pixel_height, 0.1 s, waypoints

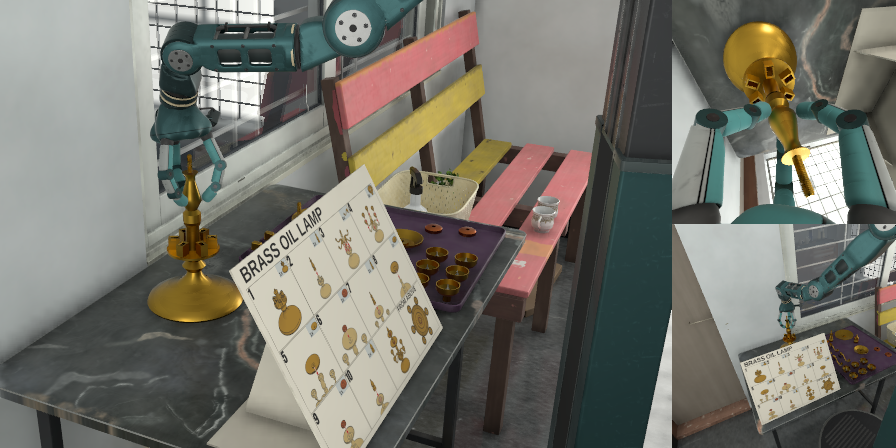R -223 524 1314, 16 96 -24, 51 -29 -81, 33, tips 0 -25 151, 21 12 152, -21 12 151. Base. Camera 718, 1 40 92, 100 -3 0

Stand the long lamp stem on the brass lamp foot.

R190194194500437501499t500501500i500500500m500500500 B500500500
